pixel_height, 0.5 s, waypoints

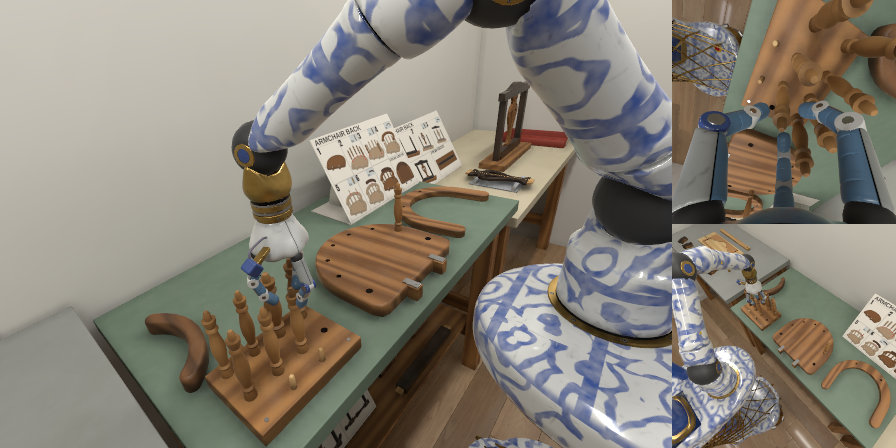R -114 370 460, 1 100 0, -72 0 70, 39, tips 0 -27 147, 24 14 147, -24 14 147. Base. Camera 537, -4 47 88, 100 9 0

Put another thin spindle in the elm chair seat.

R291298151500500501461t500517497i483490496m517490496
